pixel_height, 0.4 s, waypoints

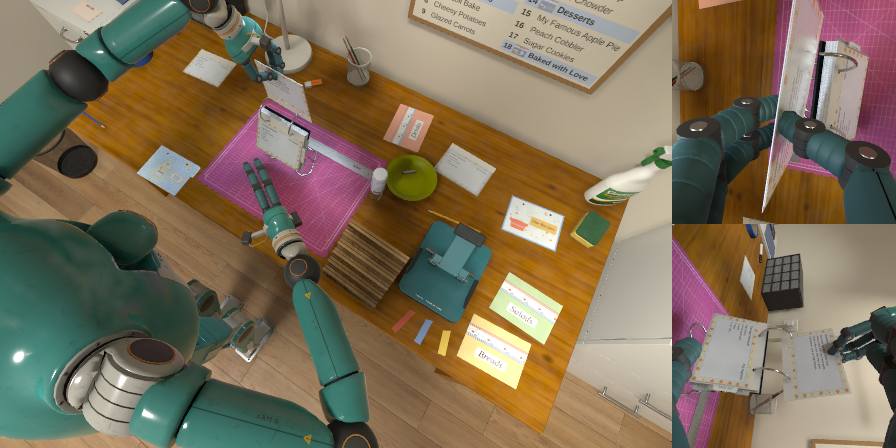R -183 664 335, -47 15 87, 3 -98 18, 120, tips 0 -69 145, 12 68 146, -12 68 147. L -158 613 611, 40 91 9, -49 29 -82, 0, tips 0 3 143, 12 -6 146, -12 -7 147. Base. Camera 948, -1 94 35, 100 1 0

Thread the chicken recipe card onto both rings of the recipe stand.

R258186283500500500499i500500500m500500501 L273067337t500490495i500512494m500512494 B500500500
